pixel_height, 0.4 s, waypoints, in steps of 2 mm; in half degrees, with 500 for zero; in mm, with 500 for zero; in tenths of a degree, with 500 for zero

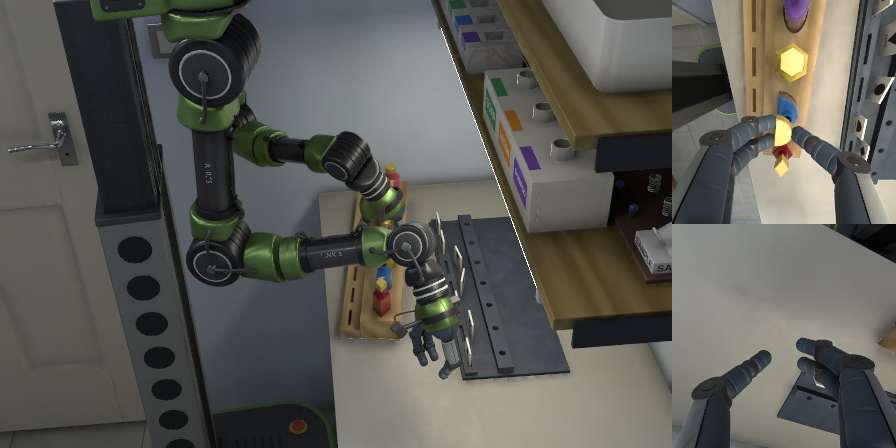R 116 1168 1177, 1 100 0, -51 0 86, 27, tips 0 -23 146, 12 22 147, -12 21 146. L 33 1161 1502, -3 100 0, 99 3 -10, 14, tips 0 16 144, 12 -16 146, -12 -16 146. Base. Camera 2108, -3 59 81, 100 5 0

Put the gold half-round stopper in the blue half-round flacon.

R435363470500500500499t500500500i500500500m500500500 L383252470500501499486t500490496i500509497m500509497 B500500500
